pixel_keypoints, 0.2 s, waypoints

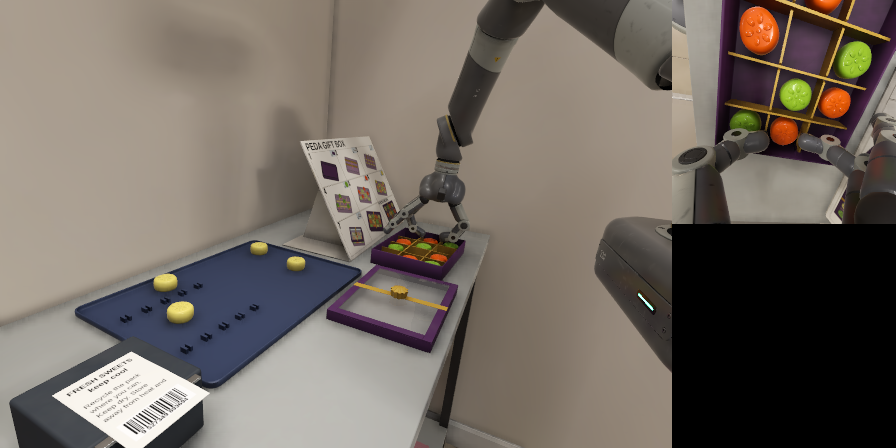R 253 36 989, -13 94 31, -93 -22 28, 34, tips 0 -30 157, 30 115 165, 0 27 160, -30 115 165. Base. Camera 1156, 6 -96 -29

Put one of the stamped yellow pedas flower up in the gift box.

R604447489606517488583509491t500500500i500509493m500500500r500509493 B500500500
